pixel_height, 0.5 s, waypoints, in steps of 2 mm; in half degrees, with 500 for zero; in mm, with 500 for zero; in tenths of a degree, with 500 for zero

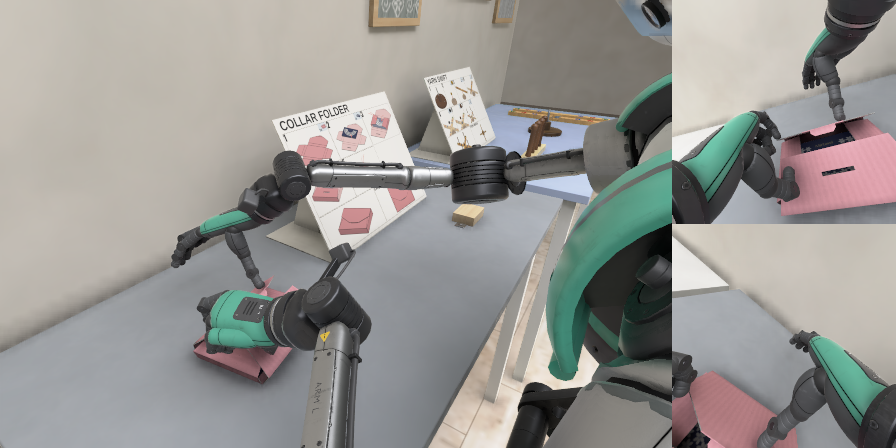R -200 395 574, -15 97 -17, -95 -10 29, 96, tips 15 -31 111, 21 122 113, 4 123 115, -13 123 111, -28 118 91. L -141 415 452, -28 89 37, 91 37 -20, 30, tips 16 -16 107, 16 -77 107, 6 -43 74, -10 -40 66, -21 -39 60. Base. Camera 1289, 0 46 89, 100 -1 0

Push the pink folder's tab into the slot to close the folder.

R217278446500500500499t501503502i500501500m500500500r500500501l500501500 L231339432500500500500t499500500i500500500m500500500r499500500l500499499 B500500500
